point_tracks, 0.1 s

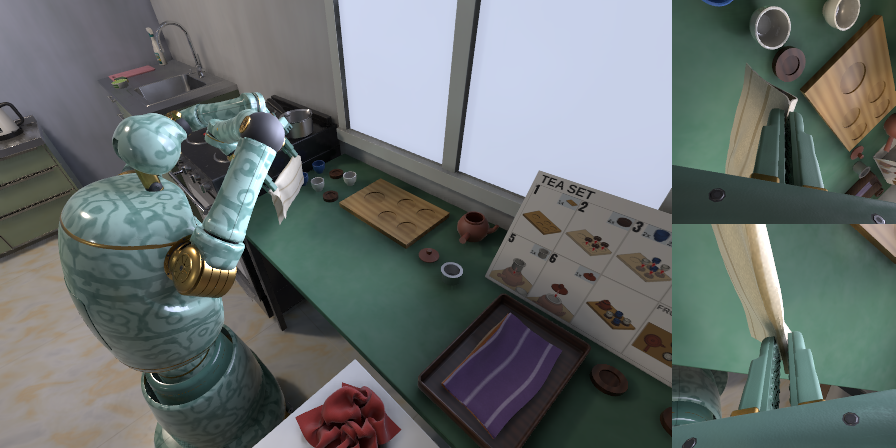R -200 -110 1040, 59 68 44, 78 -33 -53, 9. L -152 -245 1195, 59 69 41, 78 -35 -52, 2. Base. Camera 1519, -12 -76 -64
0: (242.4, 157.3, 0.988)
1: (266.8, 189.0, 1.048)
2: (273.2, 185.4, 1.032)
10: (269.2, 126.0, 1.145)
11: (294.3, 152.1, 1.189)
12: (289.8, 155.0, 1.201)
base: (0.000, 0.000, 0.000)

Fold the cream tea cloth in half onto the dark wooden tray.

0: (246.1, 159.2, 0.981)
1: (273.4, 188.9, 1.039)
2: (277.9, 185.7, 1.029)
10: (266.8, 127.9, 1.143)
11: (293.5, 152.2, 1.188)
12: (289.6, 155.3, 1.198)
